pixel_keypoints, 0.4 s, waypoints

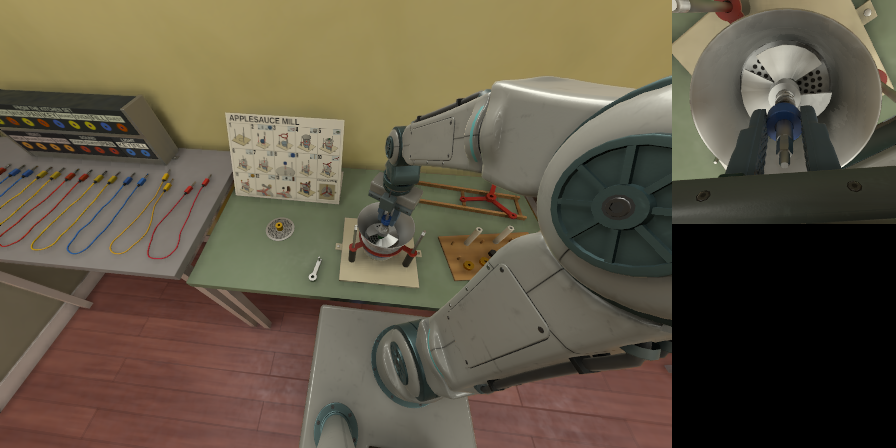R 137 -16 600, 0 58 81, 81 47 -34, 25. Base. Camera 651, 0 -59 -81

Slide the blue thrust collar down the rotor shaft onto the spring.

R560442500539482505560498495 B500500500
